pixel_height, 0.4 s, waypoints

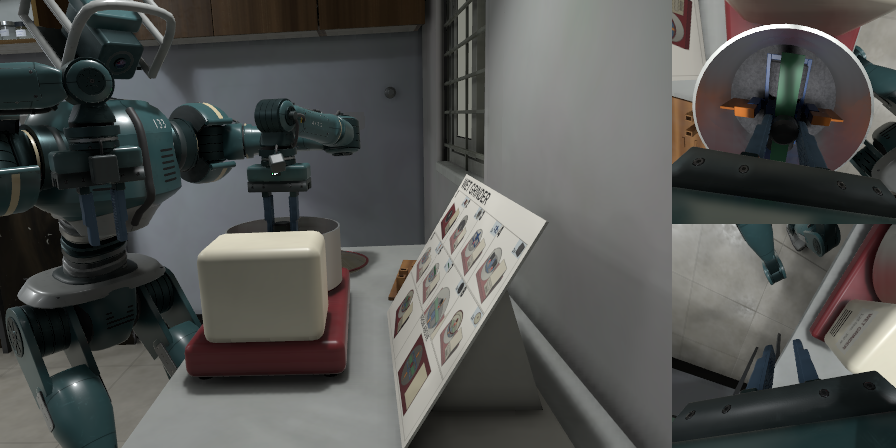R -332 150 718, 0 100 1, 80 -1 60, 26. L -111 205 963, -1 100 2, -99 -1 14, 34. Base. Camera 379, -1 20 98, 100 5 0

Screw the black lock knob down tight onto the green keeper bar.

R107234229 L282227175500514500494 B500500500
